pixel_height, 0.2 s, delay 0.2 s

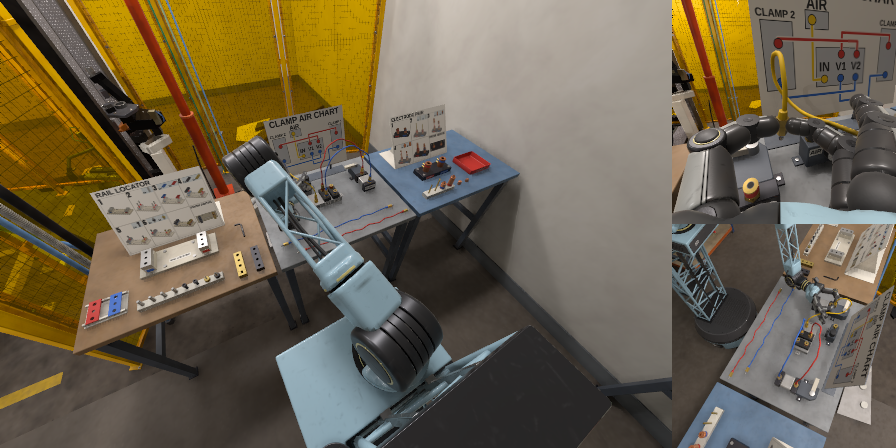R -252 786 943, -16 -1 99, 99 6 16, 7, tips 0 -18 157, 30 94 177, 0 12 160, -30 100 175. Camera 929, 0 77 64, 100 0 0

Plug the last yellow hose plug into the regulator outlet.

R296172134501506495493t500519489m500471480
